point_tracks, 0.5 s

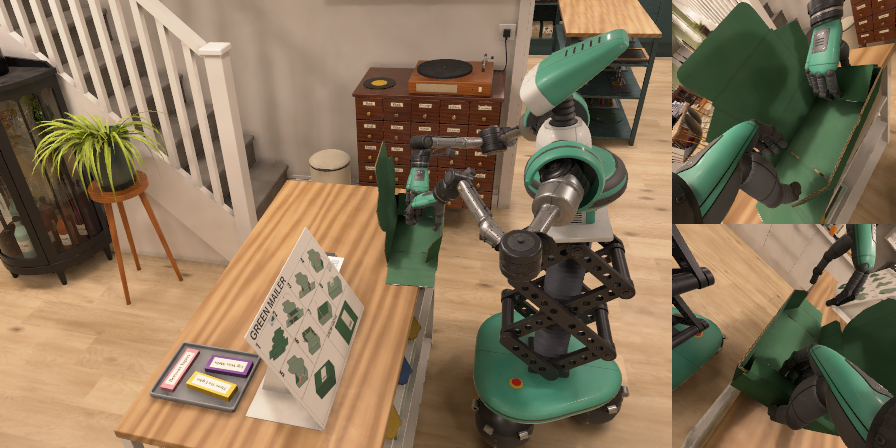R 303 -61 1952, 8 79 60, -19 61 -77, 43, tips 15 17 125, 21 74 125, 4 76 125, -13 71 121, -28 72 109. L 277 -2 1728, 3 84 54, 75 34 -57, 54, tips 15 -13 124, 21 -83 125, 4 -82 125, -12 -82 122, -27 -84 110. Base. Camera 1884, -6 -83 -55
0: (422.2, 176.5, 1.880)
1: (422.3, 200.3, 1.977)
2: (421.1, 210.8, 1.928)
3: (0.015, 0.017, 0.125)
4: (0.021, 0.074, 0.125)
5: (0.004, 0.076, 0.125)
6: (-0.013, 0.071, 0.121)
7: (-0.028, 0.072, 0.109)
10: (427.2, 188.5, 1.662)
11: (435.0, 226.5, 1.707)
12: (414.8, 218.3, 1.749)
13: (0.015, -0.013, 0.124)
14: (0.021, -0.083, 0.125)
15: (0.004, -0.082, 0.125)
16: (-0.012, -0.082, 0.122)
17: (-0.027, -0.084, 0.110)
base: (0.000, 0.000, 0.000)

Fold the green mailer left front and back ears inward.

0: (421.8, 177.9, 1.883)
1: (422.0, 202.6, 1.975)
2: (421.0, 210.7, 1.938)
3: (0.015, 0.025, 0.124)
4: (0.020, 0.073, 0.125)
5: (0.004, 0.073, 0.125)
7: (-0.028, 0.073, 0.109)
10: (416.1, 203.7, 1.609)
11: (416.3, 242.2, 1.663)
12: (403.7, 228.5, 1.708)
13: (0.015, -0.015, 0.124)
14: (0.021, -0.080, 0.125)
15: (0.004, -0.079, 0.126)
16: (-0.012, -0.081, 0.122)
17: (-0.027, -0.082, 0.110)
